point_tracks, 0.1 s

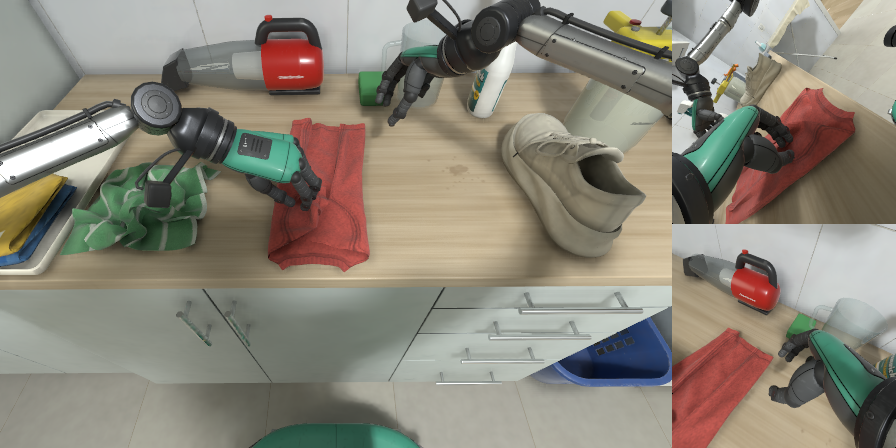R 95 -208 576, -41 60 69, -15 -79 60, 48, tips 15 15 124, 24 78 125, 7 78 126, -10 40 66, -21 39 59. L -62 -37 510, 25 44 86, -96 4 26, 10, tips 15 -34 125, 24 -59 125, 6 -59 125, -10 -40 66, -22 -39 60. Base. Head 0 46. Camera 1295, 0 -61 -80
0: (428.8, 40.2, 0.493)
1: (393.0, 117.9, 0.555)
2: (383.6, 96.2, 0.596)
3: (0.015, 0.015, 0.124)
4: (0.024, 0.078, 0.125)
5: (0.007, 0.078, 0.126)
6: (-0.010, 0.040, 0.066)
7: (-0.021, 0.039, 0.059)
10: (261.7, 151.5, 0.407)
11: (287.0, 200.0, 0.514)
12: (304.6, 198.9, 0.506)
13: (0.015, -0.034, 0.125)
14: (0.024, -0.059, 0.125)
15: (0.006, -0.059, 0.125)
16: (-0.010, -0.040, 0.066)
17: (-0.022, -0.039, 0.060)
base: (0.000, 0.000, 0.000)
head: (0.001, 0.801)

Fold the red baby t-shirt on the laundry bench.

0: (428.7, 40.2, 0.493)
1: (392.9, 117.9, 0.555)
2: (383.5, 96.2, 0.596)
4: (0.024, 0.079, 0.126)
5: (0.007, 0.079, 0.126)
10: (261.0, 156.9, 0.414)
11: (288.1, 203.4, 0.521)
12: (305.1, 202.0, 0.512)
13: (0.014, -0.034, 0.124)
14: (0.023, -0.059, 0.126)
16: (-0.010, -0.040, 0.067)
17: (-0.021, -0.039, 0.060)
